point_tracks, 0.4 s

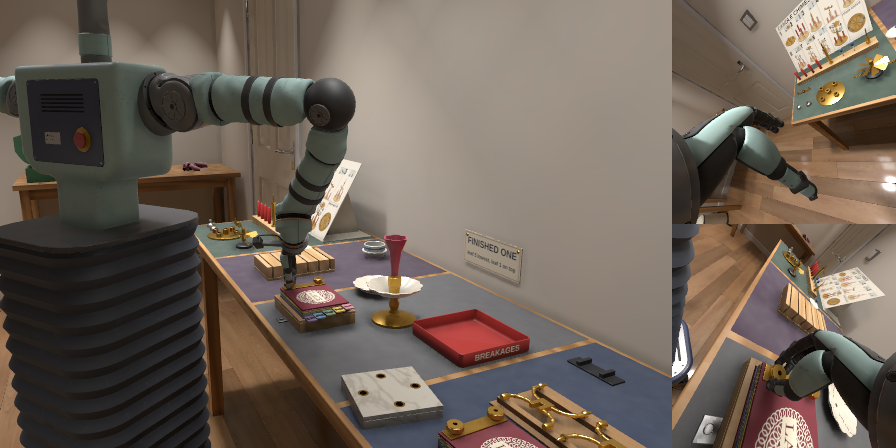R -110 137 1275, -1 97 23, -7 -23 97, 17, tips 13 24 104, 18 54 105, 3 52 104. L -681 -215 1722, 0 97 22, -49 20 -85, 81, tips 13 10 103, 18 -89 104, 3 -90 105. Base. Camera 1289, 0 -97 -23
0: (287.4, 231.7, 1.247)
1: (288.1, 284.0, 1.257)
2: (288.2, 278.8, 1.293)
3: (0.013, 0.024, 0.104)
4: (0.018, 0.054, 0.105)
5: (0.003, 0.052, 0.104)
10: (116.7, 116.6, 1.695)
11: (106.7, 156.7, 1.679)
12: (133.0, 153.8, 1.764)
13: (0.013, 0.010, 0.103)
14: (0.018, -0.089, 0.104)
15: (0.003, -0.090, 0.105)
base: (0.000, 0.000, 0.000)

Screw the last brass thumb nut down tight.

0: (287.3, 231.4, 1.248)
1: (287.4, 282.5, 1.265)
2: (288.7, 279.5, 1.285)
3: (0.016, 0.055, 0.090)
4: (0.017, 0.034, 0.097)
5: (0.004, 0.044, 0.101)
10: (116.8, 116.7, 1.695)
11: (106.8, 156.7, 1.679)
12: (133.0, 153.8, 1.765)
